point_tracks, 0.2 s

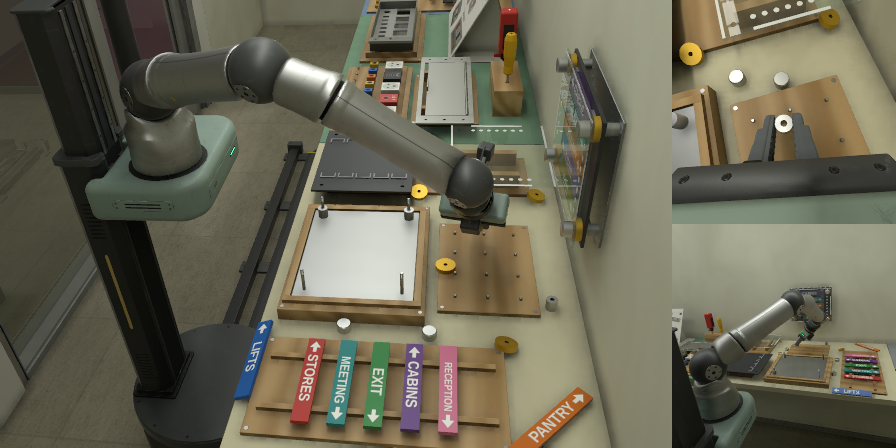R 263 -5 1221, 27 26 93, 94 15 -32, 18. Base. Camera 786, -7 -81 -59
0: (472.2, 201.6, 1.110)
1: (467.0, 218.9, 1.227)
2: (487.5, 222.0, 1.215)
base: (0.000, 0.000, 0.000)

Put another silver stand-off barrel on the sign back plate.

0: (453.0, 209.2, 1.079)
1: (456.3, 227.1, 1.193)
2: (467.3, 229.1, 1.186)
